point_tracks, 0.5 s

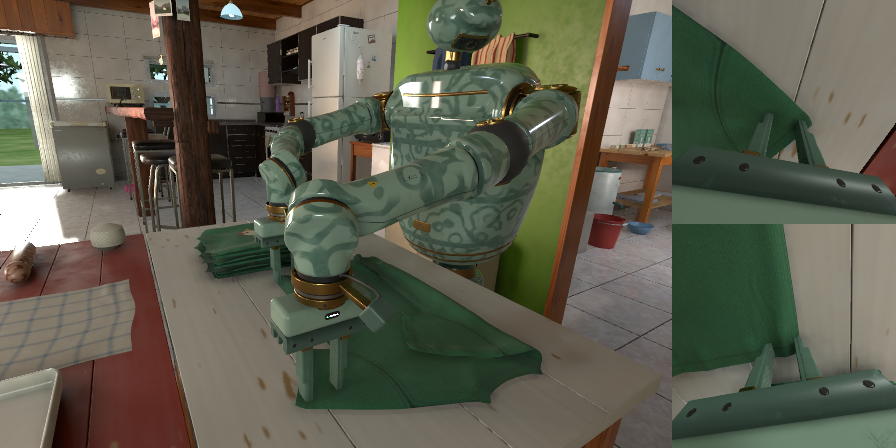R -102 103 771, -1 96 29, -87 14 -48, 29. L -18 197 466, -1 96 29, -86 13 -49, 32. Base. Camera 338, 2 -96 -29
0: (283.4, 217.0, 0.736)
1: (296.2, 270.7, 0.783)
2: (274.1, 275.5, 0.759)
10: (321.2, 294.4, 0.431)
11: (301.9, 388.5, 0.453)
12: (338.7, 374.3, 0.478)
base: (0.000, 0.000, 0.000)

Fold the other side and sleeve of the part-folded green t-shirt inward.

0: (284.3, 218.8, 0.737)
1: (294.4, 272.6, 0.782)
2: (276.6, 276.4, 0.763)
10: (321.6, 298.5, 0.431)
11: (306.9, 390.5, 0.457)
12: (336.3, 378.4, 0.477)
